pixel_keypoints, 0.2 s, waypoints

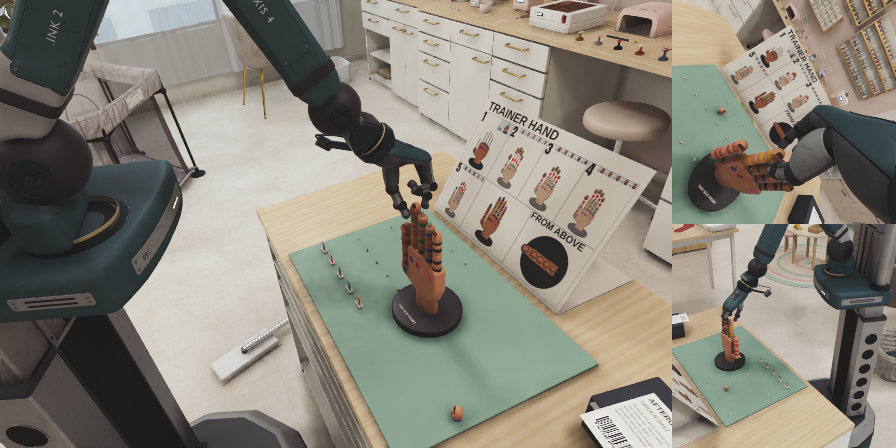R 137 -31 778, 25 88 40, 84 -40 36, 14, tips 16 27 124, 16 67 125, 6 43 73. Base. Camera 685, -12 -80 -58

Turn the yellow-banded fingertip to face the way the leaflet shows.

R578383457569475507585470492t500499500i500501500m500500500 B500500500
